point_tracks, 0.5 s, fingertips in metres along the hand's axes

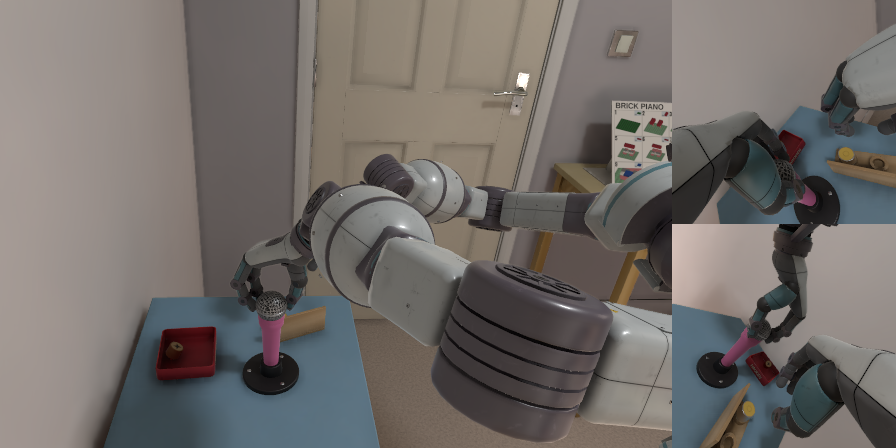R -68 84 1110, -44 77 46, -78 -7 -62, 31, tips 21 33 153, 33 84 154, 9 84 154. L -118 145 979, -7 88 48, 94 22 -25, 36, tips 35 -32 152, 30 -86 154, 5 -90 154. Camera 781, 6 -87 -48
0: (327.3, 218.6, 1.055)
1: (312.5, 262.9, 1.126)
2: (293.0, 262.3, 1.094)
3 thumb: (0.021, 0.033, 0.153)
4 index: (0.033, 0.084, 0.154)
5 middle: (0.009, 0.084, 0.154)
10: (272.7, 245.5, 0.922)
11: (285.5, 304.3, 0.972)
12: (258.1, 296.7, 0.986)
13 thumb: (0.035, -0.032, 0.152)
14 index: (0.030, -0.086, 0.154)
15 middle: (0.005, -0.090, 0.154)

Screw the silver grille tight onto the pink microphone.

0: (327.4, 218.9, 1.053)
1: (312.6, 263.1, 1.124)
2: (293.0, 262.6, 1.093)
4 index: (0.033, 0.083, 0.154)
5 middle: (0.009, 0.084, 0.155)
10: (271.1, 246.6, 0.914)
11: (280.4, 304.4, 0.967)
12: (261.0, 298.6, 0.979)
13 thumb: (0.029, -0.048, 0.148)
14 index: (0.030, -0.074, 0.151)
15 middle: (0.006, -0.084, 0.152)
